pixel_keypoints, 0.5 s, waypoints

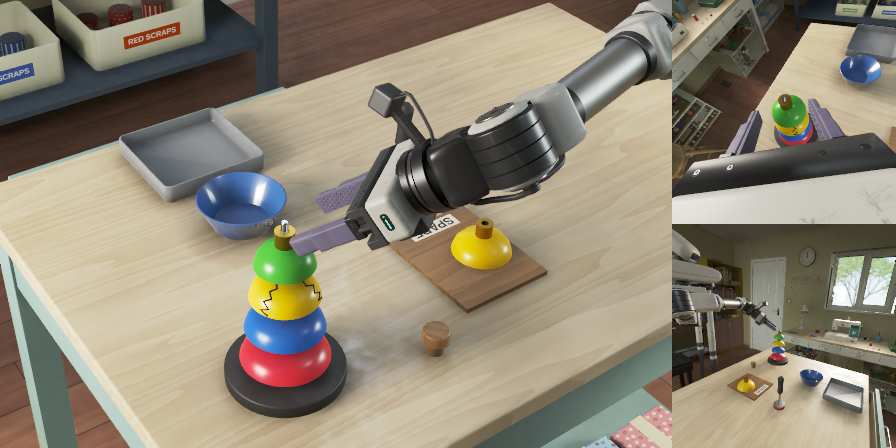R -18 -2 1077, -78 29 56, 32 -57 75, 65. Base. Camera 883, 2 -79 -61

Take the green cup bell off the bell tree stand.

R542458524439534534459488512 B500500500
